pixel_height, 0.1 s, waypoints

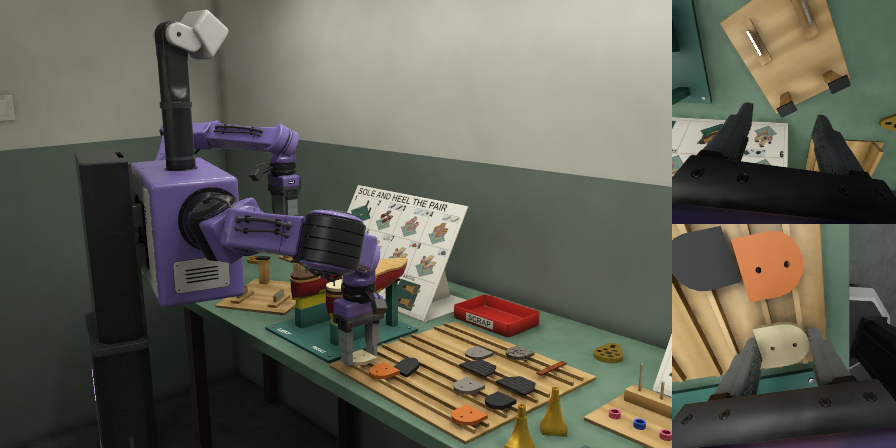R 33 591 1312, 0 100 0, -80 0 -60, 54. L -148 411 1786, 0 100 0, -52 0 86, 68. Base. Camera 621, -1 23 97, 100 3 0

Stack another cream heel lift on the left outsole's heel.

R358344049500501500496 L284218211500500500500 B500500499
